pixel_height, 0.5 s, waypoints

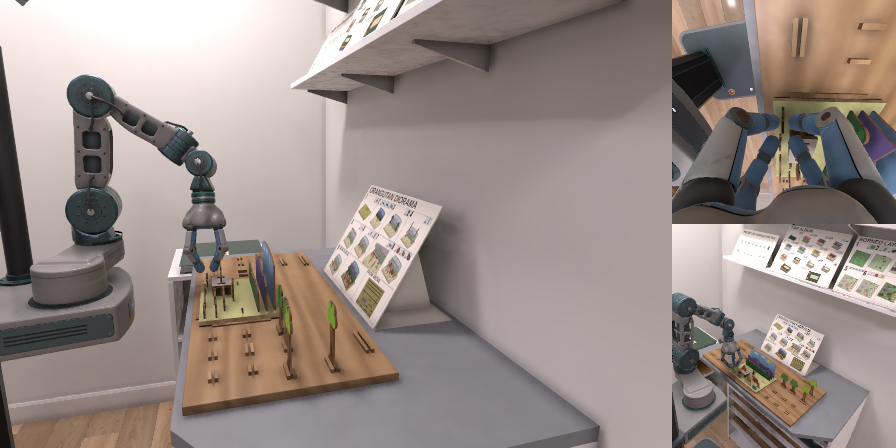R -331 330 1044, 6 97 -22, 88 -16 -45, 24, tips 0 -21 158, 21 0 157, 0 22 157, -22 0 157. Base. Camera 410, 0 20 98, 100 -1 0

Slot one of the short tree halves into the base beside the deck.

R217249135503465506504t500498500i502500500m500502500r500500499 B501500500
